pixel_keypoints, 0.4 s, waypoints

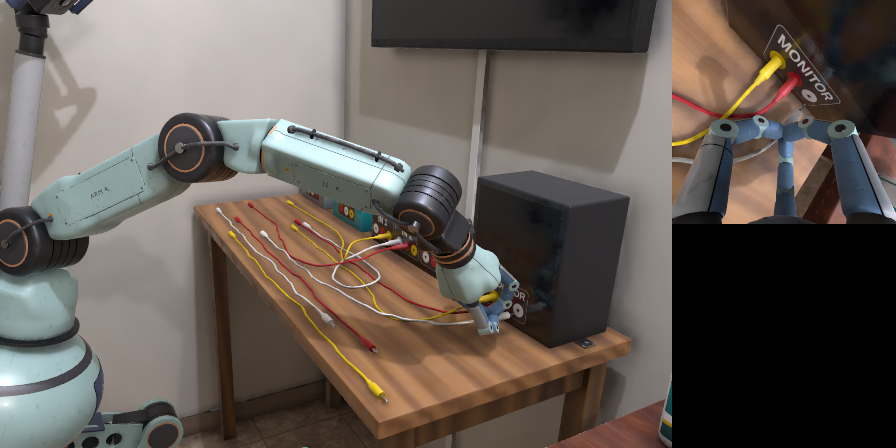R 242 144 852, 49 69 54, 65 11 -75, 0, tips 0 -8 133, 5 3 131, -7 7 134. Base. Camera 436, 1 -95 -31

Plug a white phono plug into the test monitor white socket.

R632558508651632509665638505t500515489i485491486m519487482 B500500500
